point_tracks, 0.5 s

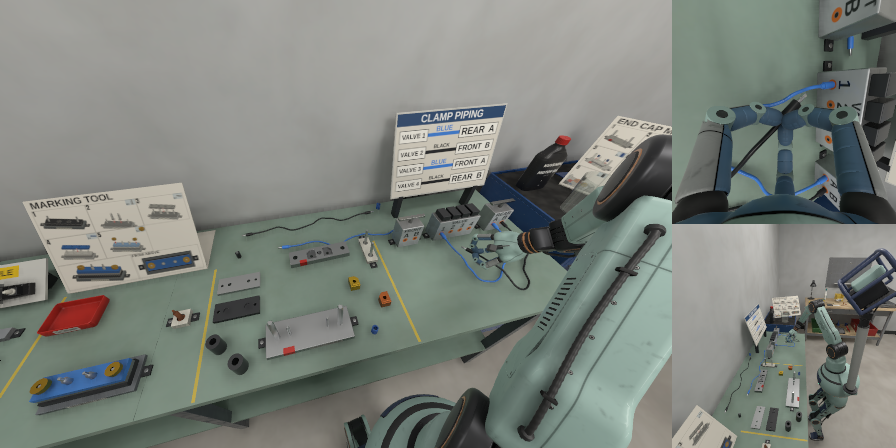R 457 95 746, -40 28 88, 34 -84 42, 3, tips 0 -11 132, 5 3 128, -9 7 133. Base. Head -15 45. Camera 673, 0 -71 -71
0: (511.5, 244.7, 0.641)
1: (472.1, 254.7, 0.741)
2: (472.6, 248.6, 0.751)
3: (0.000, -0.011, 0.132)
4: (0.005, 0.003, 0.128)
5: (-0.009, 0.007, 0.133)
base: (0.000, 0.000, 0.000)
head: (-0.260, 0.785)

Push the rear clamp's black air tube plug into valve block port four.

0: (514.6, 244.1, 0.678)
1: (479.6, 248.6, 0.791)
2: (482.2, 244.3, 0.796)
3: (0.000, -0.002, 0.127)
4: (0.000, 0.000, 0.126)
5: (0.002, -0.001, 0.124)
